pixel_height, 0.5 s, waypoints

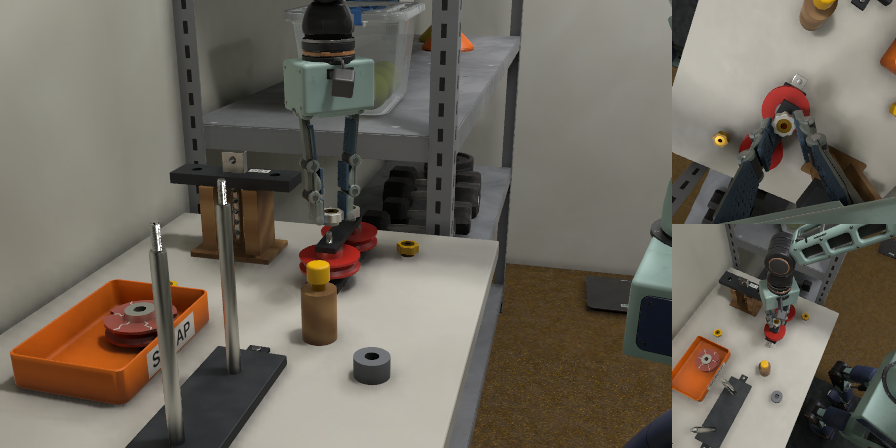R -11 298 901, 0 100 -1, -89 0 -46, 28. Base. Camera 405, 0 34 94, 100 1 0

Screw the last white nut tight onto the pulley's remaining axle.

R328207104500474501492
